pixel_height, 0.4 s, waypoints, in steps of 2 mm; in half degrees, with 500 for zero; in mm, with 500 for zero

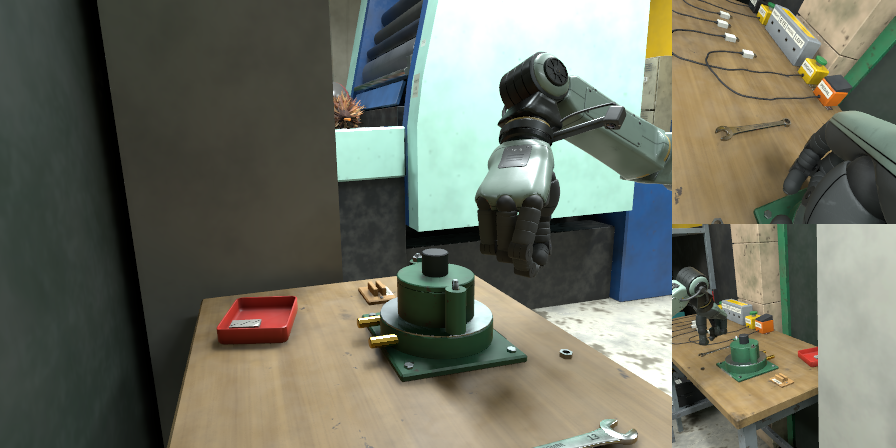R 232 188 532, 8 100 -5, -61 0 -79, 11, tips 21 35 129, 23 77 131, 8 52 90, -13 48 79. Camera 1110, -1 21 98, 100 5 0

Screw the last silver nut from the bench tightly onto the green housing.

R560333425499452499499t501501500i500501500m500500500r500500500
